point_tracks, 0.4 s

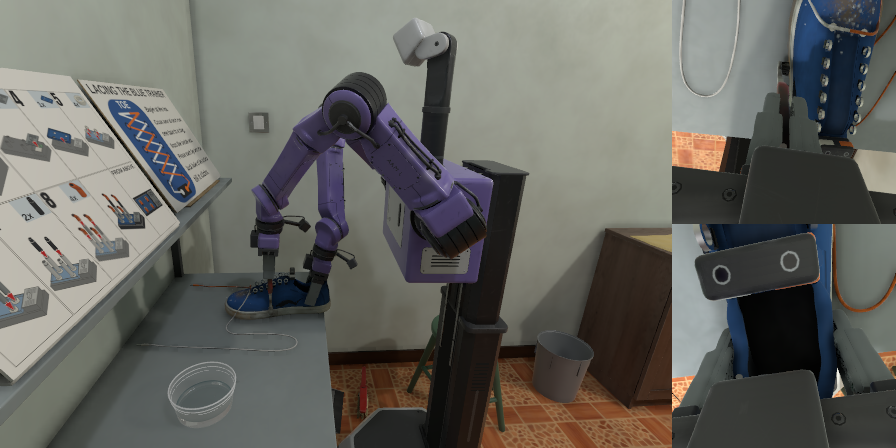R -76 204 1045, -31 91 27, -11 -31 94, 72. L -175 126 932, -9 91 39, -10 -40 91, 9. Base. Camera 567, 2 -95 -31
0: (321.4, 256.3, 1.013)
1: (309.7, 300.7, 1.002)
2: (308.5, 285.1, 1.089)
10: (268.7, 229.7, 0.885)
11: (268.4, 268.4, 0.945)
12: (267.6, 274.3, 0.919)
base: (0.000, 0.000, 0.000)

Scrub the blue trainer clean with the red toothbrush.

0: (320.9, 258.7, 1.015)
1: (310.0, 302.4, 1.008)
2: (308.4, 288.3, 1.086)
10: (276.8, 230.5, 0.892)
11: (283.3, 269.0, 0.952)
12: (284.0, 272.9, 0.935)
base: (0.000, 0.000, -0.001)
